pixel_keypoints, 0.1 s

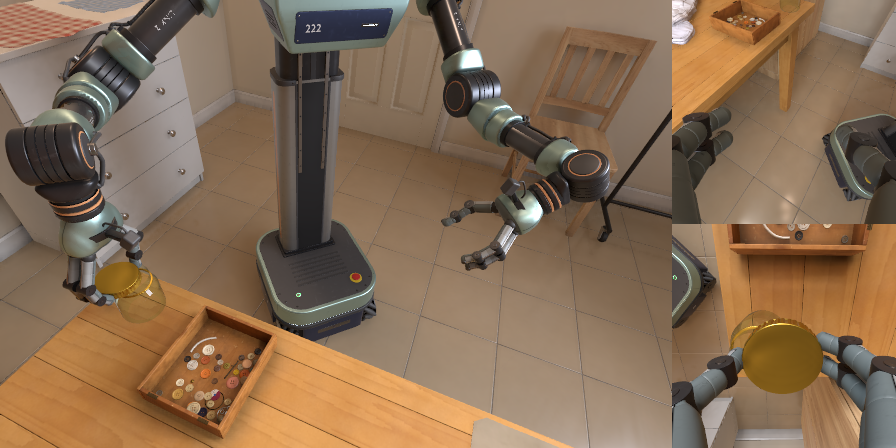R -357 89 605, -6 74 67, -31 62 -72, 59, tips 0 -40 145, 12 35 146, -12 36 146. L 236 30 707, -83 48 28, -14 -67 73, 92, tips 0 55 145, 12 -54 146, -12 -54 146. Camera 639, 6 -73 -68

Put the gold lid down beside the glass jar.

R266535490311593479274629509t500530493i500477495m500476495 L682477500611492503635556497t500501500i500499500m500499500
